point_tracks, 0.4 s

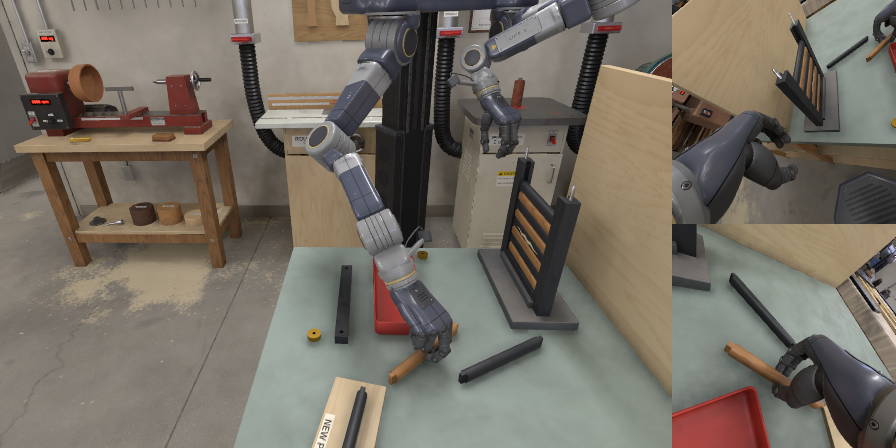R 169 230 744, 2 88 47, 66 34 -67, 16, tips 15 30 125, 23 61 125, 6 61 126, -10 43 56, -22 42 51. L 411 -192 1042, 3 88 47, -49 -40 78, 33, tips 15 -23 124, 23 -71 125, 6 -70 125, -10 -41 66, -22 -39 59. Base. Camera 578, -3 -88 -47
0: (431.6, 295.5, 0.688)
1: (418.0, 341.8, 0.757)
2: (433.9, 352.4, 0.732)
3: (0.015, 0.030, 0.125)
4: (0.023, 0.061, 0.125)
5: (0.006, 0.061, 0.126)
6: (-0.010, 0.043, 0.056)
7: (-0.022, 0.042, 0.051)
10: (500.7, 101.8, 0.986)
11: (485.1, 146.5, 1.063)
12: (501.3, 151.8, 1.022)
13: (0.015, -0.023, 0.124)
14: (0.023, -0.071, 0.125)
15: (0.006, -0.070, 0.125)
16: (-0.010, -0.041, 0.066)
17: (-0.022, -0.039, 0.059)
base: (0.000, 0.000, 0.000)

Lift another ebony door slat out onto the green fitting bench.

0: (437.9, 258.4, 0.663)
1: (419.0, 307.6, 0.737)
2: (445.6, 322.5, 0.700)
3: (0.015, 0.020, 0.125)
4: (0.023, 0.071, 0.125)
5: (0.006, 0.073, 0.126)
6: (-0.010, 0.041, 0.061)
7: (-0.021, 0.040, 0.056)
10: (500.6, 101.8, 0.986)
11: (484.9, 146.4, 1.063)
12: (501.2, 151.7, 1.022)
16: (-0.010, -0.041, 0.065)
